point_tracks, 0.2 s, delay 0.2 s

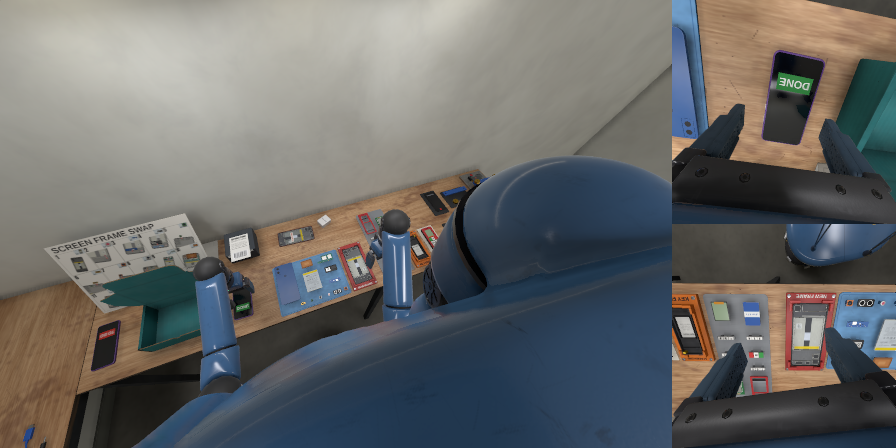R 161 119 798, 0 55 84, -87 42 -27, 94. L -359 254 822, 0 55 83, -95 26 -17, 90. Base. Camera 898, 0 -55 -83
0: (386.8, 240.2, 0.698)
1: (393.0, 249.3, 0.814)
2: (367.1, 263.9, 0.783)
10: (223.5, 281.1, 0.722)
11: (221.7, 296.8, 0.813)
12: (252.4, 287.5, 0.831)
base: (0.000, 0.000, 0.000)

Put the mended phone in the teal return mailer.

0: (386.8, 240.2, 0.698)
1: (393.0, 249.3, 0.814)
2: (367.1, 264.0, 0.782)
10: (224.4, 285.4, 0.745)
11: (222.8, 299.9, 0.836)
12: (251.9, 291.4, 0.854)
